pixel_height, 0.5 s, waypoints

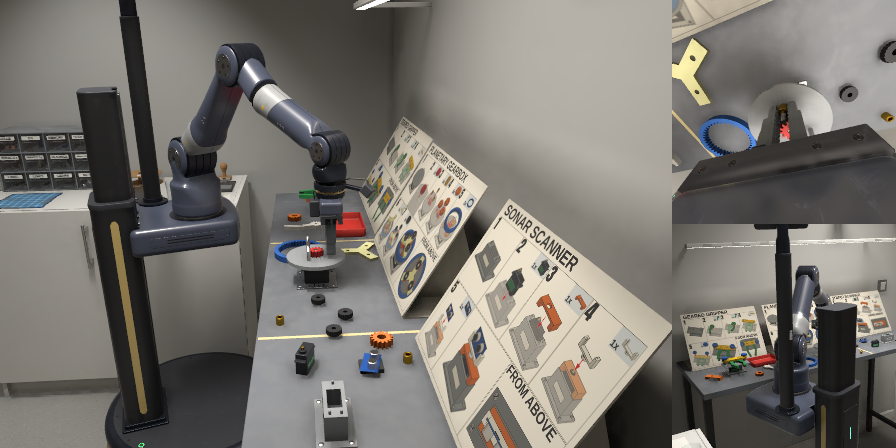R -17 449 1113, 0 100 1, 6 1 -100, 14. Base. Camera 529, 0 33 94, 100 1 0

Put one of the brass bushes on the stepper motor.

R330247079500500500515 B500500500
